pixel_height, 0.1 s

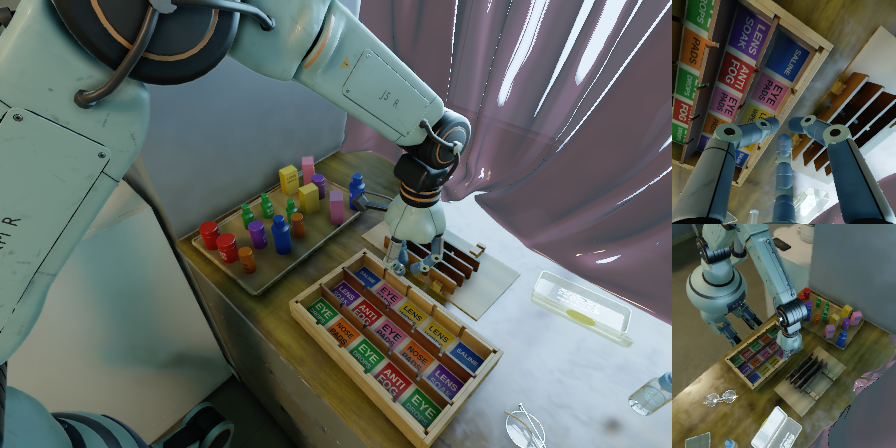R 111 491 420, -3 100 -3, 75 4 66, 14, tips 0 -15 146, 12 7 146, -13 8 146. Base. Camera 573, -2 68 73, 100 3 0

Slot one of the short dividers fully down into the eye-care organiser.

R417249081503500498502t500499500i501501501m499501501 B500500500
